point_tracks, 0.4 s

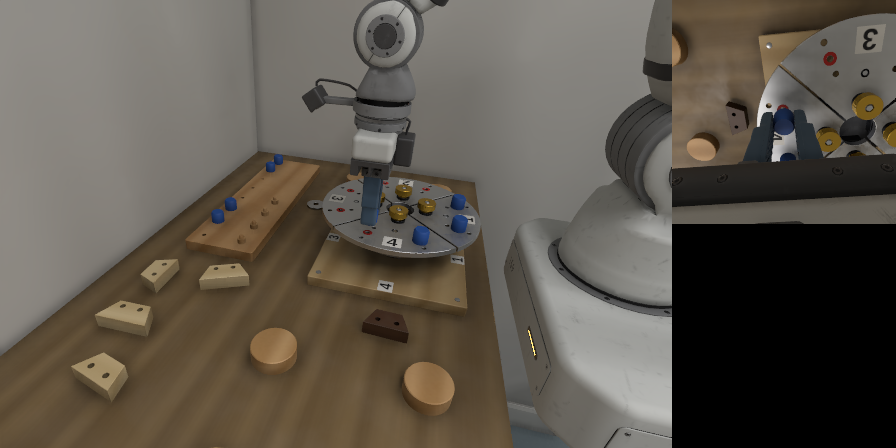R 48 -18 545, -5 86 50, 24 -48 84, 20. Base. Camera 388, 6 -86 -51
0: (378.8, 125.1, 0.485)
1: (367.2, 217.0, 0.528)
2: (372.0, 203.9, 0.562)
base: (0.000, 0.000, 0.000)

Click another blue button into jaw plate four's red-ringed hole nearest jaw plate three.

0: (378.6, 128.8, 0.487)
1: (368.1, 216.6, 0.539)
2: (370.6, 209.9, 0.556)
